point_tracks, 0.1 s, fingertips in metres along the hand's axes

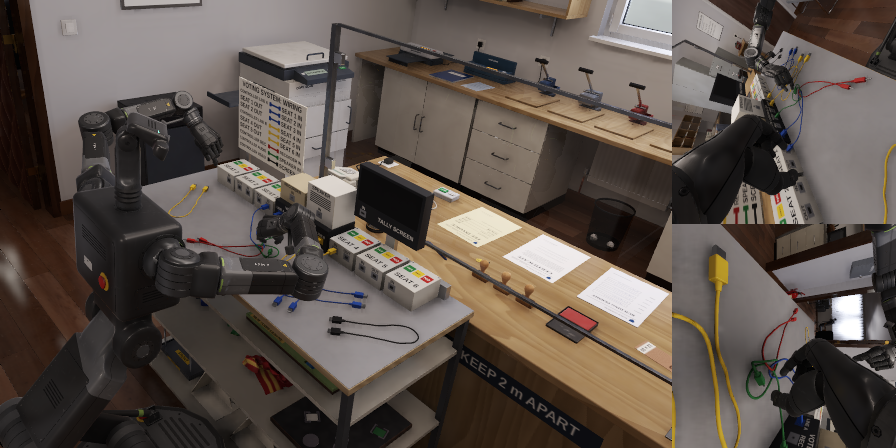R -218 58 1954, -2 39 92, -99 -11 2, 14, tips 15 27 125, 15 67 126, 6 43 74, -10 40 66, -21 39 60. L -444 -227 2089, 17 72 67, -67 -42 62, 20, tips 15 -22 125, 15 -71 125, 6 -43 74, -10 -40 66, -21 -39 60. Base. Camera 1941, 9 -87 -49
0: (266.8, 226.7, 1.843)
1: (274.8, 241.0, 1.953)
2: (264.8, 239.8, 1.954)
3 thumb: (0.015, 0.027, 0.125)
4 index: (0.015, 0.067, 0.126)
5 middle: (0.006, 0.043, 0.074)
6 ring: (-0.010, 0.040, 0.066)
7 little: (-0.021, 0.039, 0.060)
10: (199.9, 131.6, 2.009)
11: (207.8, 157.4, 2.102)
12: (213.8, 161.4, 2.077)
13 thumb: (0.015, -0.022, 0.125)
14 index: (0.015, -0.071, 0.125)
15 middle: (0.006, -0.043, 0.074)
16 ring: (-0.010, -0.040, 0.066)
17 little: (-0.021, -0.039, 0.060)
base: (0.000, 0.000, 0.000)

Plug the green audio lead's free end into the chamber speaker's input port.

0: (266.9, 227.7, 1.844)
1: (274.8, 241.9, 1.954)
2: (264.7, 240.8, 1.954)
3 thumb: (0.015, 0.026, 0.125)
6 ring: (-0.010, 0.040, 0.067)
10: (199.9, 131.6, 2.009)
11: (207.8, 157.4, 2.102)
12: (213.8, 161.3, 2.077)
14 index: (0.015, -0.072, 0.125)
